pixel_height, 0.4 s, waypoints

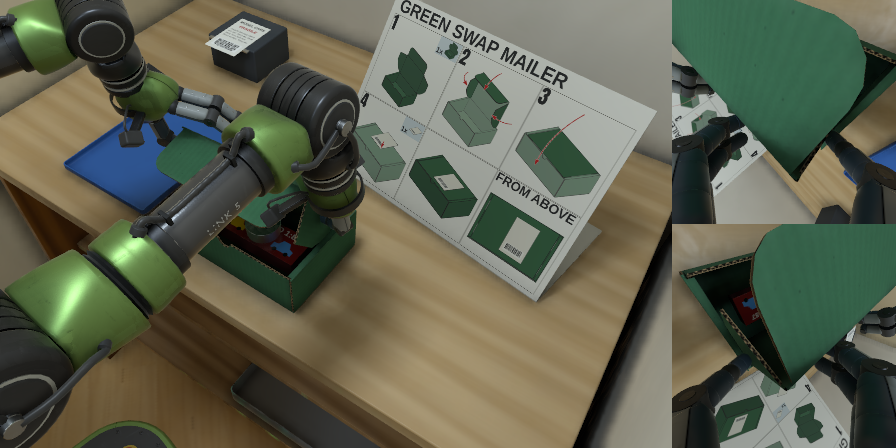R -37 564 549, -24 75 61, -59 -61 52, 69, tips 0 -45 145, 12 43 147, -12 41 147. L -170 561 642, 68 73 4, -71 64 29, 84, tips 0 53 145, 12 -48 146, -12 -48 147. Base. Camera 724, 0 75 66, 100 0 0

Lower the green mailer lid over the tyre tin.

R295217125487482471496t500502500i500496500m500499500 L210174125524521526482t500492500i500499500m500500500 B500500500
